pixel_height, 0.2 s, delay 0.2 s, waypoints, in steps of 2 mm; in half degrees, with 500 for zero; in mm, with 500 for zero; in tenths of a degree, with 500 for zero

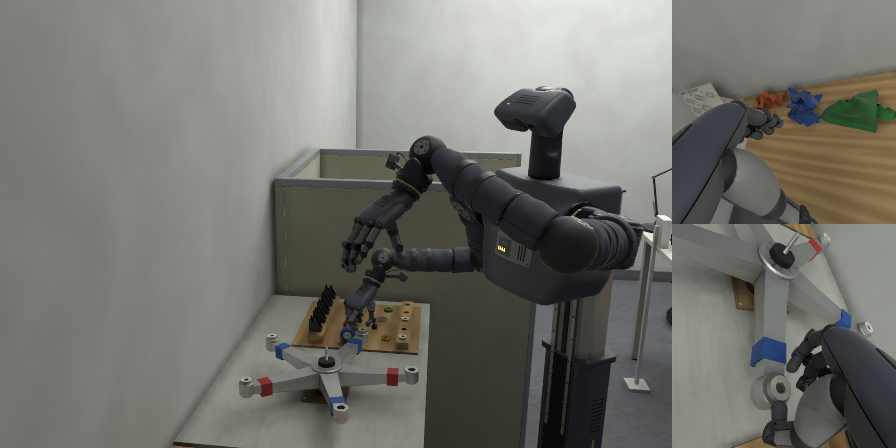R 78 826 1851, 0 100 0, -73 0 -69, 19, tips 17 23 106, 17 71 107, 6 43 74, -10 40 66, -21 40 59. L 73 393 1205, 0 100 0, 90 0 43, 96, tips 15 12 123, 21 -106 124, 4 -106 125, -13 -107 122, -28 -104 102. Base. Camera 1672, 0 26 97, 100 0 0

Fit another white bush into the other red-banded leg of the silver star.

R364321433500500500501i500500500m500500500r500500500l500500500 L373258640 B500500500
